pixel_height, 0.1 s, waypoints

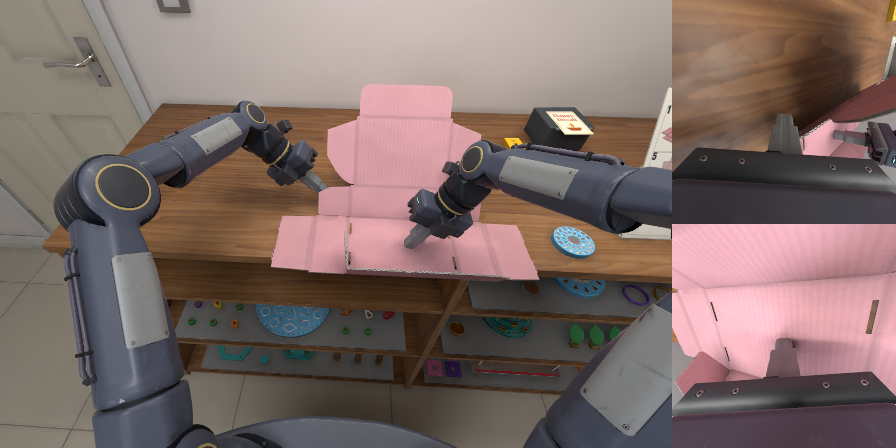R 157 532 430, -41 91 3, 91 41 -4, 0. L -33 515 574, 67 74 -5, 72 -66 -22, 0. Base. Camera 548, 0 74 67, 100 0 0

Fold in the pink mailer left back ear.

R410244009499500500501 L321188034500500500501 B500501500
